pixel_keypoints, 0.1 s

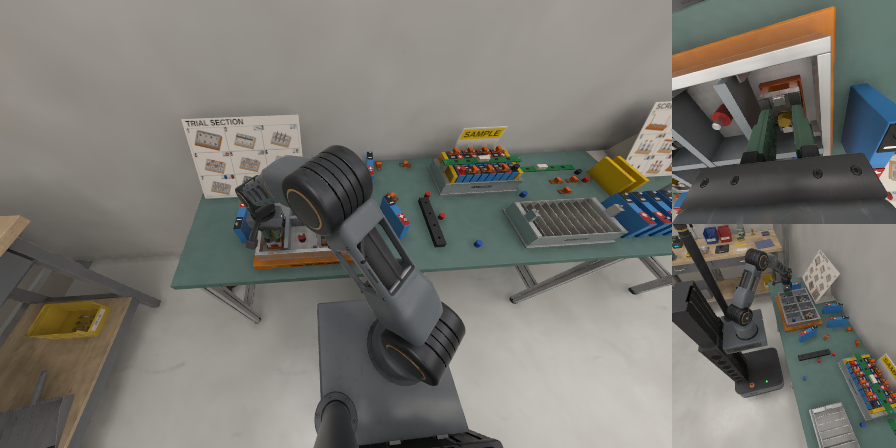R -210 26 737, 1 57 82, -100 3 0, 22. Base. Head -5 56. Camera 718, 0 -56 -83

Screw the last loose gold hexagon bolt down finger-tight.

R425476500439510500432511500 E500499
